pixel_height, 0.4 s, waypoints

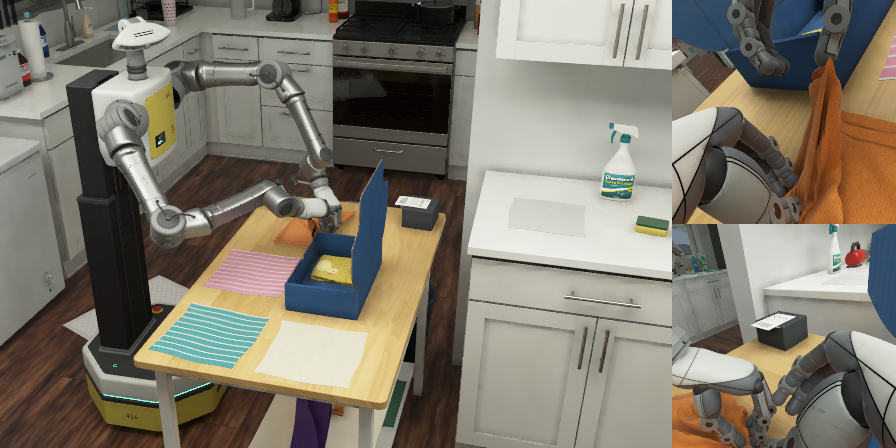R -65 1134 2307, 2 73 68, 99 -13 11, 30, tips 15 27 134, 24 73 135, 6 73 135, -11 74 131. L -38 1228 2389, -7 100 -7, -65 1 76, 5, tips 17 -42 133, 25 -63 135, 7 -63 134, -11 -60 132. Base. Camera 1245, 0 45 89, 100 0 0

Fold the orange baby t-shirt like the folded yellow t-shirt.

R316213119484498498504t499495500i500500500m500500500r500500500 L324231006502500500506t499505501i500499500m500500500r500501500 B500500500
